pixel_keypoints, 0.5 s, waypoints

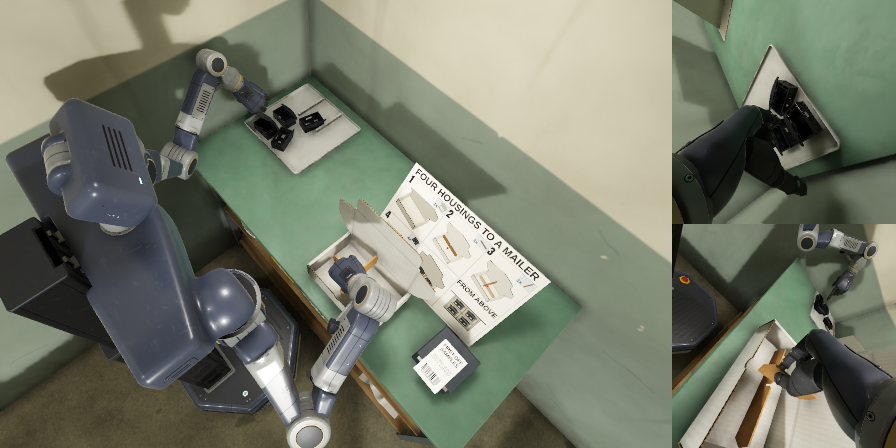R 29 152 1016, 18 30 94, -66 -67 34, 0, tips 15 38 124, 16 53 126, 7 45 63, -10 43 57, -22 41 52. L -269 -394 1312, 4 -12 99, -75 -66 -5, 71, tips 15 12 123, 15 -106 123, 6 -43 74, -10 -41 66, -22 -39 60. Base. Camera 1906, 2 -46 -89

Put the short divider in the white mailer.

R505581521512593522508584521t501507498i502492497m500500500r500500500l501499501 L411314500413315501427334499t500481502i500522502m500500500l500500499 B500500500
